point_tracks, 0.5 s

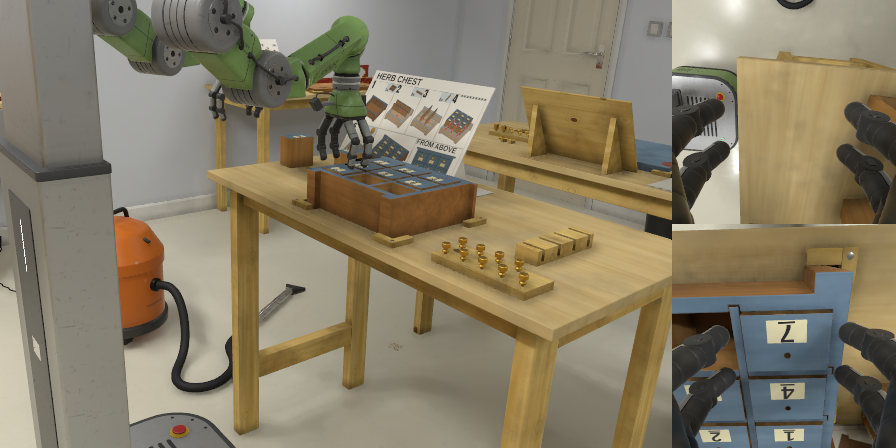R 17 -147 1413, -3 94 33, -62 -28 74, 79, tips 18 -47 146, 18 48 147, -18 48 146, -18 -48 147. L -264 -294 1699, -4 95 32, 75 -18 64, 87, tips 18 51 146, 18 -51 147, -18 -51 147, -18 51 146. Base. Camera 435, 4 -95 -32
0: (344.6, 101.9, 1.374)
1: (357.1, 161.2, 1.377)
2: (329.0, 152.2, 1.450)
3: (0.018, -0.047, 0.146)
4: (0.018, 0.048, 0.147)
5: (-0.018, 0.048, 0.146)
6: (-0.018, -0.048, 0.147)
10: (235.3, 65.9, 1.660)
11: (252.2, 110.9, 1.733)
12: (218.2, 113.7, 1.664)
13: (0.018, 0.051, 0.146)
14: (0.018, -0.051, 0.147)
15: (-0.018, -0.051, 0.147)
16: (-0.018, 0.051, 0.146)
base: (0.000, 0.000, 0.000)

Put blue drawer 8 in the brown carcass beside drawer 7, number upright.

0: (378.8, 93.5, 1.304)
1: (383.0, 154.1, 1.321)
2: (368.2, 148.5, 1.367)
3: (0.018, -0.025, 0.146)
4: (0.018, 0.025, 0.147)
5: (-0.018, 0.025, 0.147)
6: (-0.018, -0.025, 0.147)
10: (279.9, 74.2, 1.638)
11: (295.6, 119.2, 1.711)
12: (262.8, 122.8, 1.642)
13: (0.018, 0.052, 0.146)
14: (0.018, -0.052, 0.147)
15: (-0.018, -0.052, 0.147)
16: (-0.018, 0.052, 0.146)
